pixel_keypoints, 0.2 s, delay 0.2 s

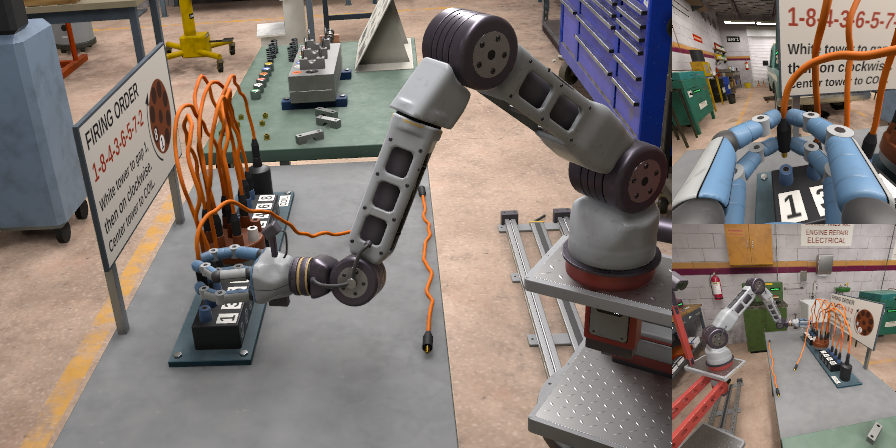R -209 78 1320, -97 -2 25, 23 -44 87, 4, tips 19 -10 146, 18 10 146, -18 13 146, -18 -13 146. Base. Camera 773, -8 -90 -43

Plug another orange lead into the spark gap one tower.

R439589508366591510371582507t500525486i500465477m500464477r500536478 B500500500
